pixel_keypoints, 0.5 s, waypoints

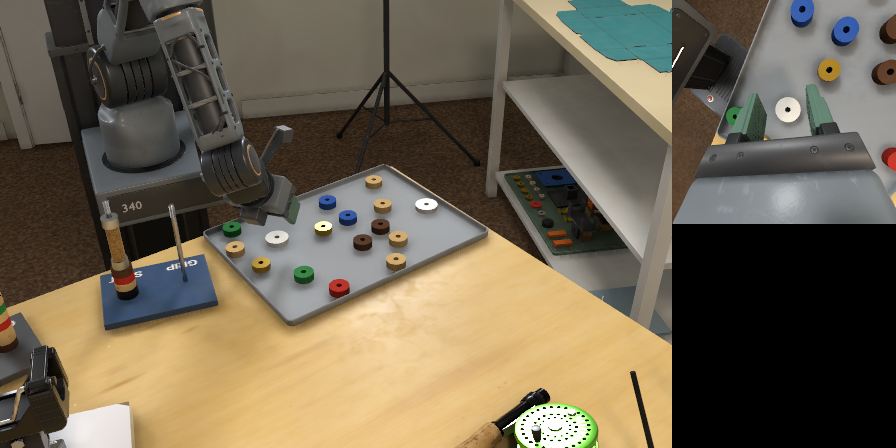R -100 -26 1258, 27 30 91, 93 17 -33, 51. Base. Camera 729, -4 -84 -55

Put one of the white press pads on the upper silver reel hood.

R415472518423500516460511516 B500500500
